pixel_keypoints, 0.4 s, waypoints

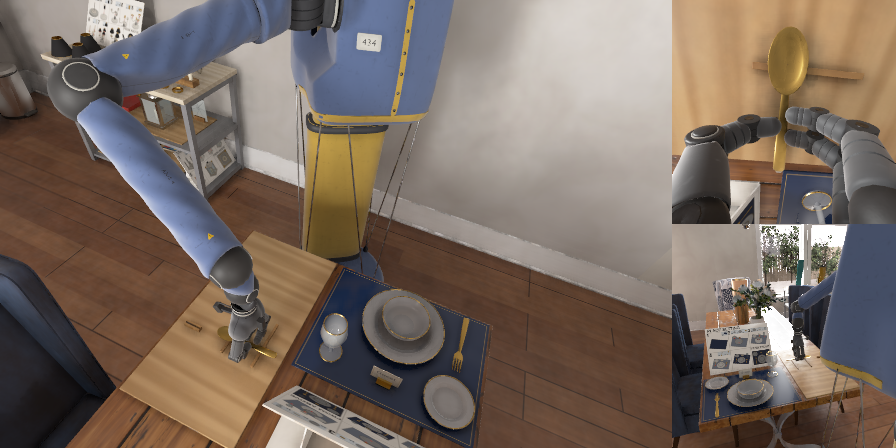R -234 326 1006, -9 71 70, 36 -63 68, 4, tips 0 -15 159, 15 11 160, -15 12 160. Camera 1758, 10 -70 -70

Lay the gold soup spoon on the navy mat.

R444595546445636543445629537t500504498i500498499m500498499
